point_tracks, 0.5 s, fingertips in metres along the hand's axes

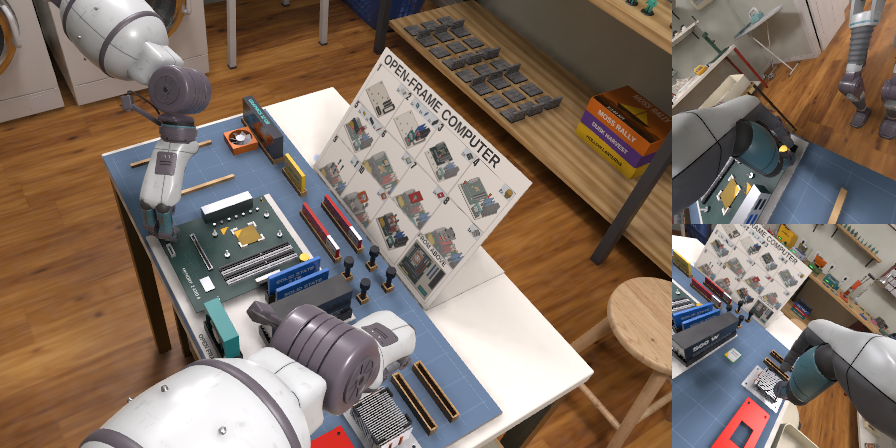R 41 208 816, -8 66 75, 73 -47 49, 10, tips 21 36 154, 24 79 155, 9 54 93. L -312 1 1139, -7 66 75, 7 -75 66, 4, tips 28 -46 152, 35 -73 155, 8 -68 153. Camera 926, 8 -66 -75
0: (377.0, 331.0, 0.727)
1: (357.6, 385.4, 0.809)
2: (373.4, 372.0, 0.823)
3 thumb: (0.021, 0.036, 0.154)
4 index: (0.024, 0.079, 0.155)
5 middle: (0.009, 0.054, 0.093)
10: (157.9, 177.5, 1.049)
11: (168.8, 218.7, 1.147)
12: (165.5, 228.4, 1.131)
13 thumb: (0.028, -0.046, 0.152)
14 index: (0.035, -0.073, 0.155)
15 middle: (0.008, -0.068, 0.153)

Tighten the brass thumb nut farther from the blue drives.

0: (376.7, 330.8, 0.726)
1: (357.5, 385.1, 0.809)
2: (373.0, 371.9, 0.823)
4 index: (0.023, 0.078, 0.155)
5 middle: (0.009, 0.054, 0.092)
10: (157.0, 177.7, 1.049)
11: (169.4, 214.6, 1.154)
12: (163.1, 232.9, 1.124)
13 thumb: (0.022, -0.034, 0.152)
14 index: (0.034, -0.083, 0.154)
15 middle: (0.009, -0.082, 0.154)
